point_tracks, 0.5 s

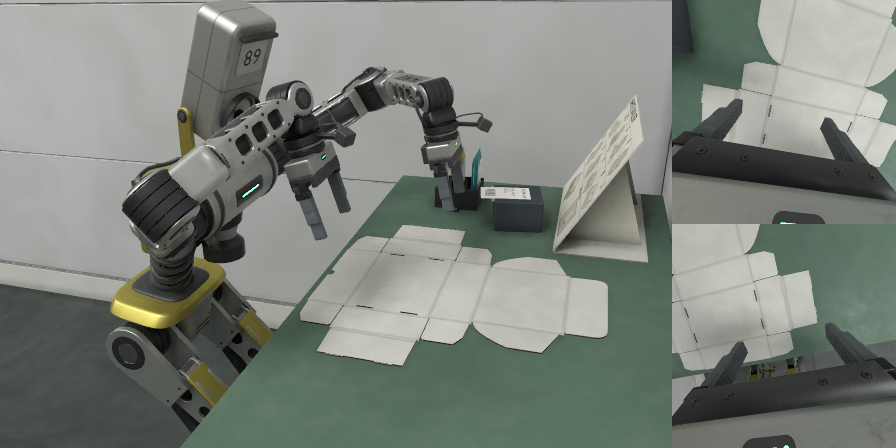R -7 -9 1176, 33 90 27, -34 38 -86, 110. L 240 -57 1407, 23 93 28, -34 35 -88, 110. Base. Camera 661, -4 -92 -39
0: (307.0, 151.8, 1.143)
1: (343.4, 203.8, 1.232)
2: (317.3, 232.5, 1.120)
10: (442.0, 137.9, 1.373)
11: (446.5, 205.2, 1.350)
12: (458.4, 185.3, 1.464)
base: (0.000, 0.000, 0.000)

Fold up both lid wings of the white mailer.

0: (306.9, 151.6, 1.143)
1: (343.3, 203.7, 1.232)
2: (317.1, 232.3, 1.120)
10: (439.9, 143.0, 1.400)
11: (451.5, 207.1, 1.365)
12: (463.3, 189.6, 1.481)
